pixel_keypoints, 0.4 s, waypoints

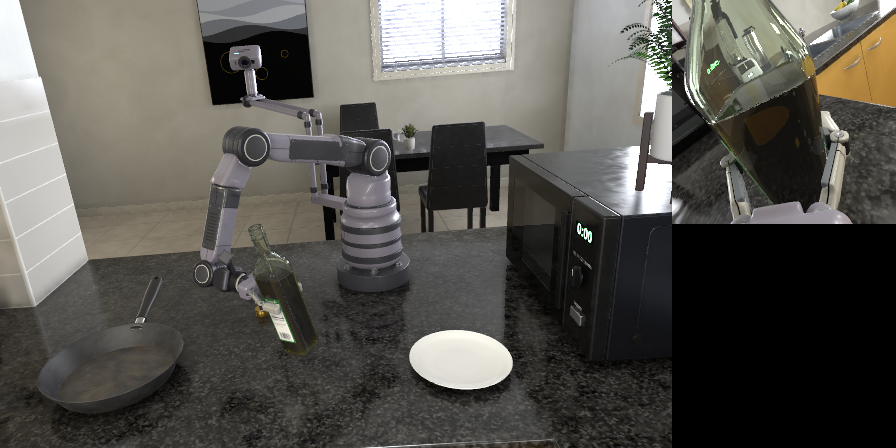R -99 146 1009, 85 20 -48, -51 50 -70, 61. Camera 1522, -8 -94 -33

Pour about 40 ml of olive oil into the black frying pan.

R396594516444599486421638508
